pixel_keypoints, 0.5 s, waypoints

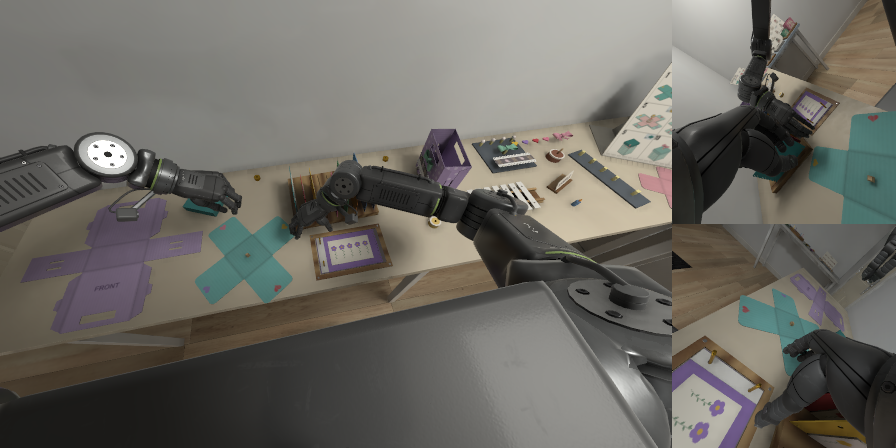R -65 23 629, 1 54 84, -98 18 -10, 81, tips 13 -10 103, 18 86 105, 3 90 105, -11 90 103, -23 85 87. L -240 -34 500, 12 38 92, -99 10 9, 11, tips 12 -27 105, 20 -51 106, 5 -51 105, -8 -34 55, -18 -33 50. Base. Head -12 60. Camera 1421, 0 -50 -87

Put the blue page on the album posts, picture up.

R481431409493490396468490402t500526502i500483500m500477500r500478500l500478505 L364427514395473510405472512t500500500i500500500m500500500r500500499l500500499 E500500
